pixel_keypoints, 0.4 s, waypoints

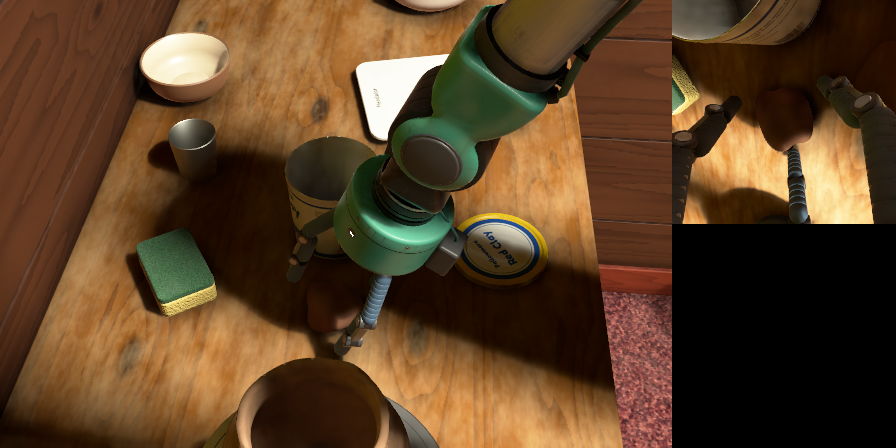R 3 82 913, -30 54 79, 79 -33 52, 95. Camera 1656, -2 -68 -73

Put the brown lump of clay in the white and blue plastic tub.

R540525500474631511529592489
